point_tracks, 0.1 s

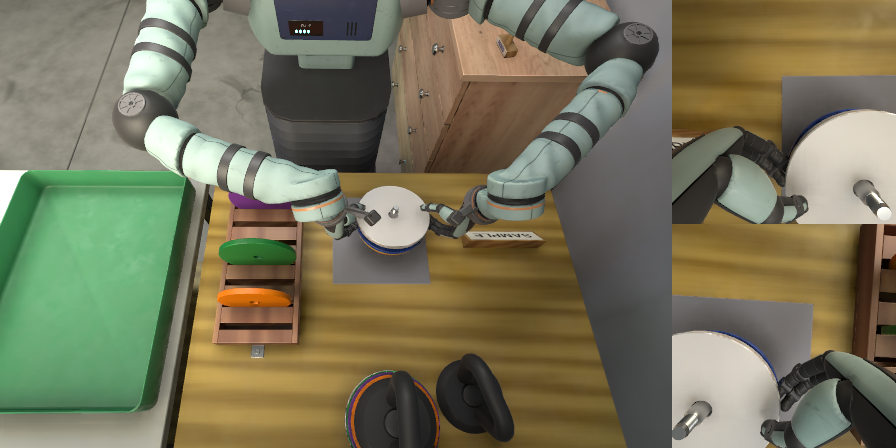R 43 -19 703, 58 -30 76, -40 70 59, 18, tips 12 25 104, 20 56 105, 5 55 105. L 180 -19 707, -64 -28 72, -39 -68 -62, 18, tips 12 -25 104, 19 -55 105, 5 -56 105. Base. Camera 715, 2 -42 -91
0: (319.6, 233.3, 0.612)
1: (361.4, 206.2, 0.692)
2: (353.0, 220.2, 0.714)
3: (0.012, 0.025, 0.104)
4: (0.020, 0.056, 0.105)
5: (0.005, 0.055, 0.105)
10: (483.2, 231.4, 0.621)
11: (424.0, 206.2, 0.695)
12: (428.5, 219.8, 0.719)
13: (0.012, -0.025, 0.104)
14: (0.019, -0.055, 0.105)
15: (0.005, -0.056, 0.105)
base: (0.000, 0.000, 0.000)

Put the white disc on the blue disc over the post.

0: (313.6, 234.2, 0.614)
1: (356.1, 206.6, 0.693)
2: (347.5, 221.2, 0.716)
3: (0.013, 0.024, 0.104)
4: (0.021, 0.057, 0.105)
5: (0.005, 0.054, 0.105)
10: (488.6, 232.2, 0.623)
11: (429.0, 206.5, 0.697)
12: (433.6, 220.9, 0.722)
13: (0.013, -0.024, 0.105)
14: (0.020, -0.058, 0.105)
